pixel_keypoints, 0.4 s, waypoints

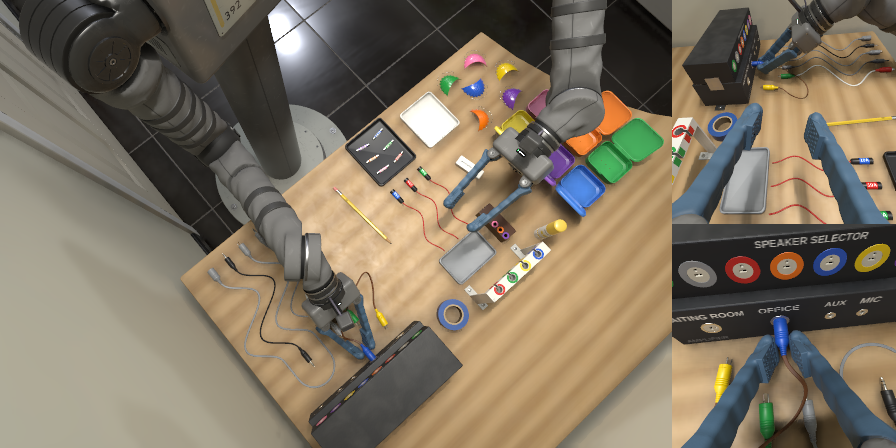R 52 242 905, 44 75 50, -76 61 -24, 12. L 232 -20 830, -65 70 29, -59 -71 39, 45. Camera 1747, -1 -20 -98

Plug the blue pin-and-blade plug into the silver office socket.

R501625498531680495523691498 L676411500
